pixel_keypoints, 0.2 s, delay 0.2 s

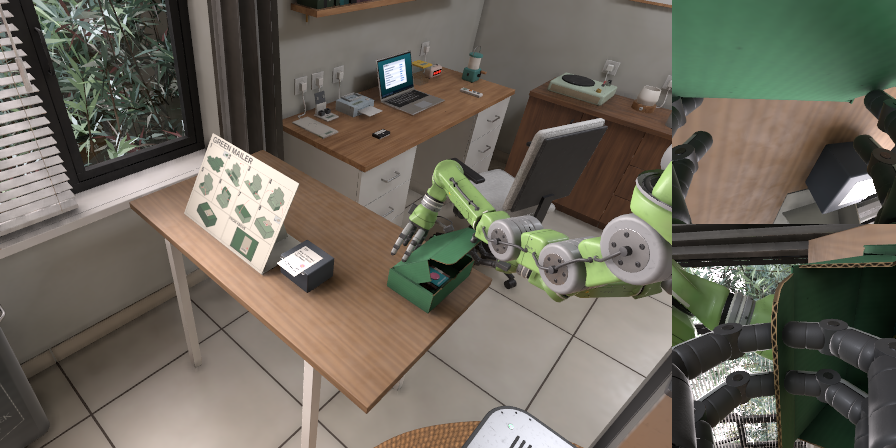R 387 41 1267, -71 -43 56, -4 81 58, 0, tips 18 -9 128, 18 7 129, -18 7 129, -18 -9 128. L 210 77 1346, -42 84 34, -41 16 -90, 111, tips 19 63 147, 18 -64 147, -18 -63 147, -18 63 146. Base. Camera 953, 7 -80 -60

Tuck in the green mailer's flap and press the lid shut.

R667568525632527513630534514t500509495i500483488m500483489r500516490 L587486500563544503574531497t500500500i500501500m500500500r500500500 B500500500
